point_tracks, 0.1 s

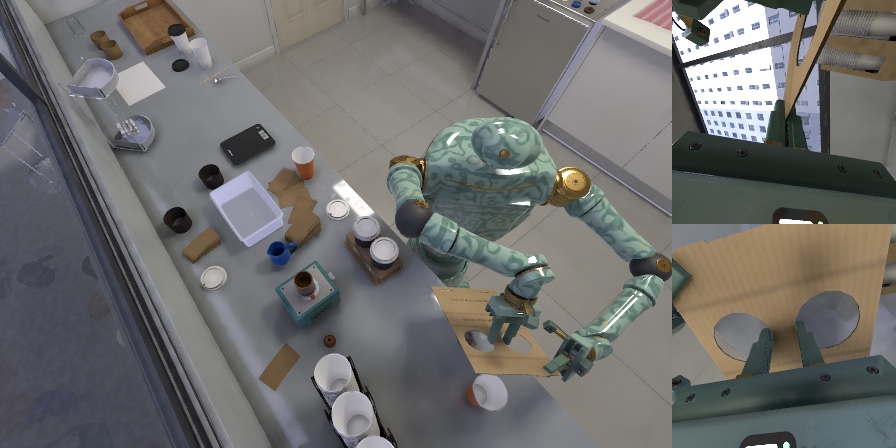R 419 294 880, -13 88 45, -99 -9 -12, 31. L 509 349 821, -86 13 -50, -13 89 45, 1. Base. Camera 1199, -5 -49 -87
0: (515.8, 301.2, 0.826)
1: (507.6, 338.0, 0.884)
2: (489.1, 337.2, 0.877)
10: (573.5, 353.2, 0.881)
11: (546.2, 372.1, 0.826)
12: (549.7, 365.9, 0.816)
base: (0.000, 0.000, 0.000)

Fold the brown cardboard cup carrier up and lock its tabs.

0: (515.5, 301.3, 0.826)
1: (510.8, 338.3, 0.884)
2: (485.4, 337.1, 0.876)
10: (573.4, 353.1, 0.881)
11: (546.2, 371.7, 0.825)
12: (549.6, 365.9, 0.816)
